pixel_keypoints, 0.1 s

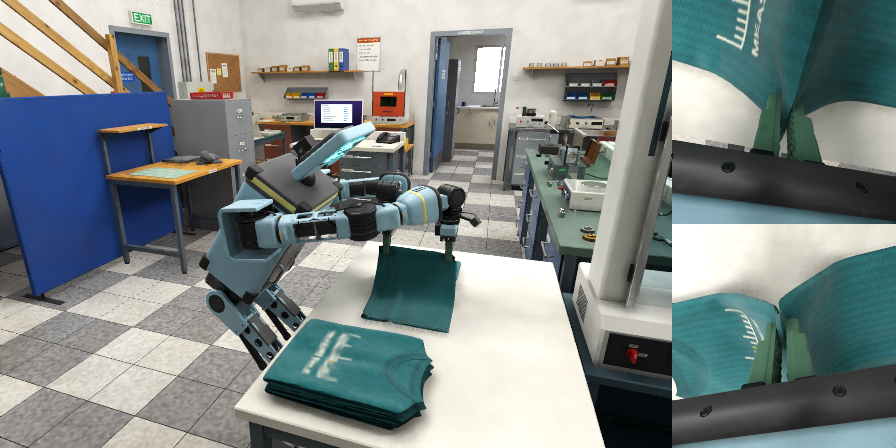R 374 109 1410, 6 95 30, -34 30 -89, 7. L 177 88 1480, 2 95 32, -34 31 -89, 8. Base. Camera 696, -1 -95 -32

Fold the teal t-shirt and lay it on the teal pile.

R612486495610536492611539499 L549477495548528499549525493 B500500500
